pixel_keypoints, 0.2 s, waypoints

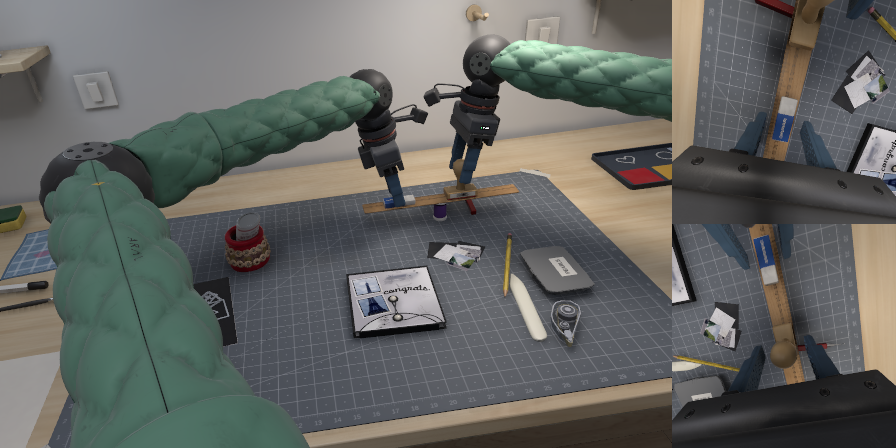R 242 -105 1015, -12 86 50, -11 -51 85, 54. L 118 -61 1026, 30 80 52, 11 52 -85, 48. Camera 1371, -9 -85 -52

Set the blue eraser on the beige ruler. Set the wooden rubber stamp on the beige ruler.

R645300481636403481623380482 L536346480
